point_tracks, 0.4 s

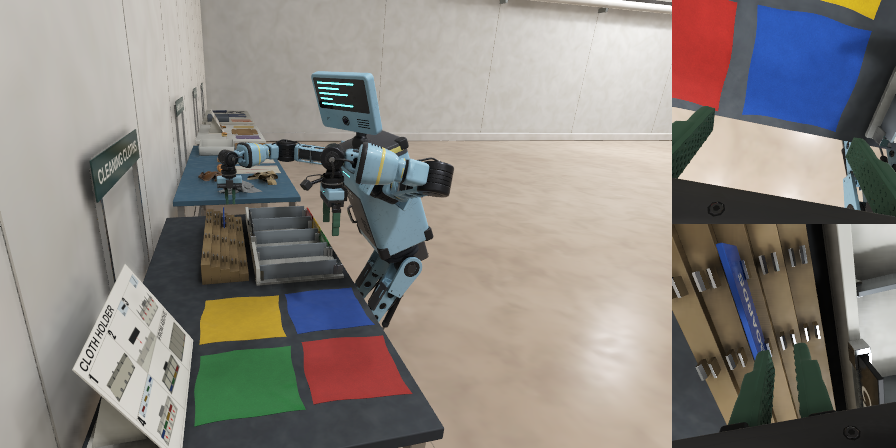R -499 -106 1947, -4 94 34, 97 -5 25, 18. L -16 2 1255, -4 94 34, -24 -34 91, 110. Base. Camera 743, 4 -94 -34
0: (228.2, 175.8, 1.907)
1: (225.4, 200.8, 1.943)
2: (233.7, 200.5, 1.952)
10: (331.1, 185.5, 1.214)
11: (325.0, 216.8, 1.314)
12: (334.9, 231.4, 1.196)
base: (0.000, 0.000, 0.000)

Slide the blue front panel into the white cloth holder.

0: (221.6, 185.1, 1.933)
1: (218.8, 209.6, 1.969)
2: (227.0, 209.2, 1.979)
